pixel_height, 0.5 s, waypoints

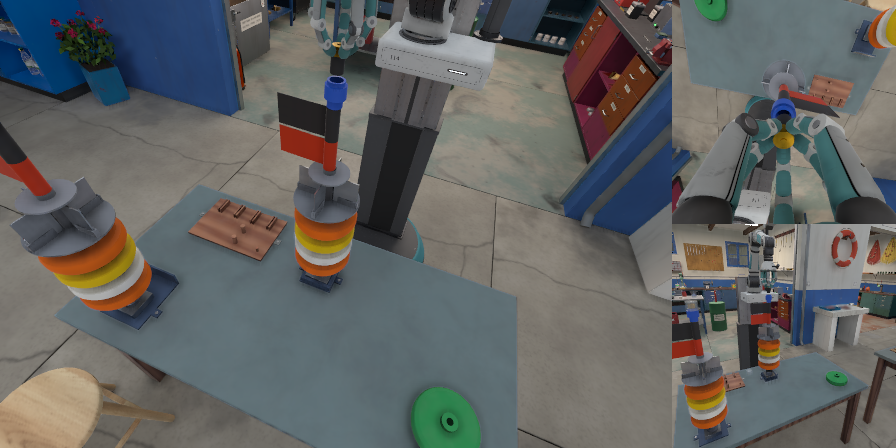R 21 192 590, 0 100 0, -44 0 90, 20, tips 0 -18 147, 17 -6 146, 10 15 147, -11 14 147, -18 -6 147. Base. Camera 913, 6 74 67, 100 -8 0

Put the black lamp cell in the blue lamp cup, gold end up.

R338049712500500499485t500509495i488505494m492489493r508489493l512503494 B500500500
